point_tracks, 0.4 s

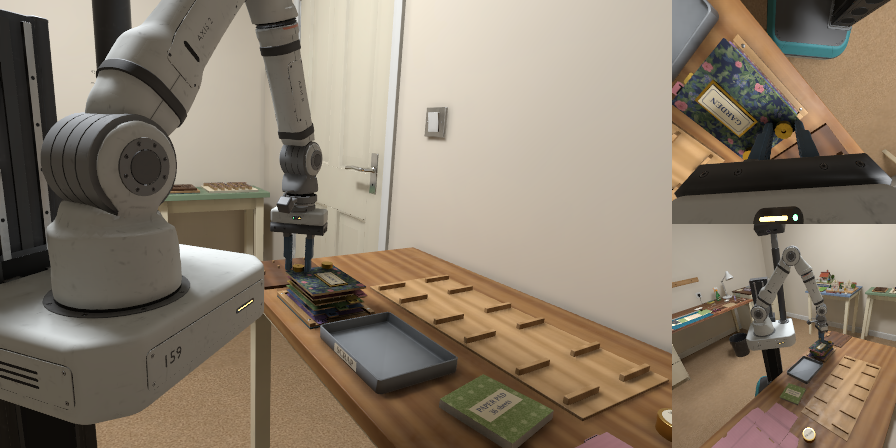R -80 86 916, -4 97 22, -99 -8 15, 31. Base. Camera 363, 4 -98 -22
0: (298.8, 208.2, 0.890)
1: (309.0, 264.9, 0.913)
2: (285.7, 262.7, 0.920)
base: (0.000, 0.000, 0.000)

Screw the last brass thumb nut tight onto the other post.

0: (298.5, 208.3, 0.890)
1: (306.6, 261.8, 0.933)
2: (287.5, 266.1, 0.900)
